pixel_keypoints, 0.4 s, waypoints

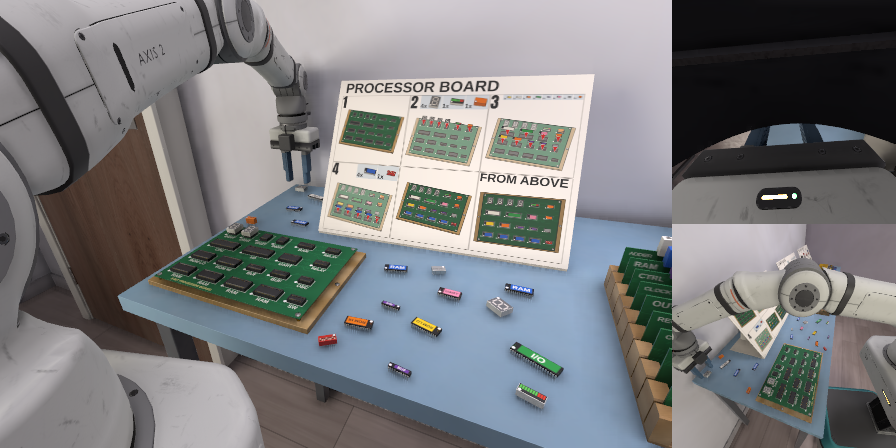R -94 -117 899, 5 90 44, 90 15 -40, 39. Base. Camera 324, -6 -90 -44

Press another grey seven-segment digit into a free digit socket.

R458362508453432508473435508
